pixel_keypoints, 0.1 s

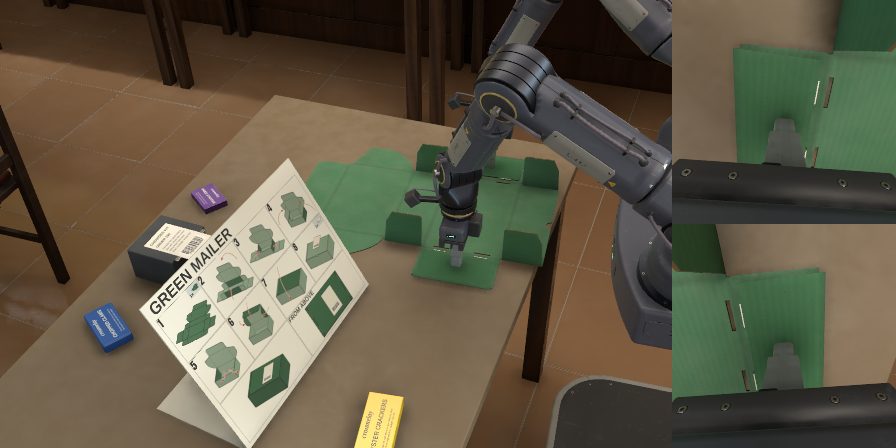R 351 -141 1810, 8 77 64, 33 -62 71, 0. L 238 70 1572, 8 77 63, 33 -62 71, 0. Base. Camera 1093, -8 -77 -64

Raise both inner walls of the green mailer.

R654340502651410502653403502 L620483500620548500618558500 B500500500
